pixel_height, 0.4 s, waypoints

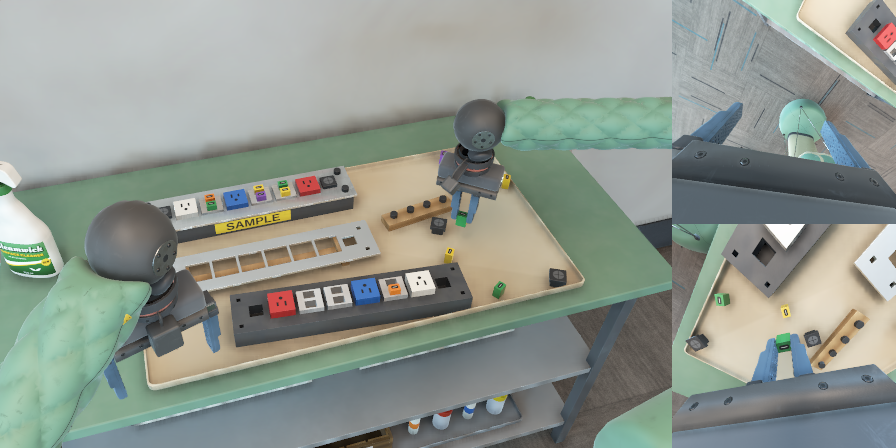R 251 881 926, 1 100 1, -92 0 38, 19. L -198 691 459, 0 100 0, 83 0 55, 110. Camera 1004, 1 70 71, 100 -1 0

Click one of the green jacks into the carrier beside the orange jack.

R406249120499447501489 L165363313500500500500
